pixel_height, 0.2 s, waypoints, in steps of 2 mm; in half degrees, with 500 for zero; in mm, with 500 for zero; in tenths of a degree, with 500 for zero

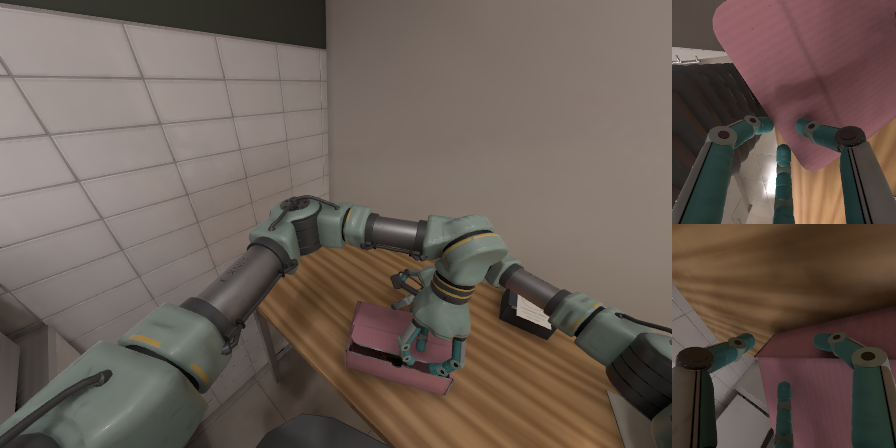R 191 524 432, -60 79 16, 11 28 -95, 76, tips 0 -46 147, 40 23 147, -40 23 147. L 160 432 227, -15 98 -16, 28 20 94, 31, tips 0 24 147, 21 -10 147, -20 -12 147. Base. Camera 1427, 0 53 85, 100 0 0

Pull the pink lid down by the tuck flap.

R401300452500494500500t500501500i500500500m500500500 L419377479520499493499t500499500i499501500m499500500 B500500500
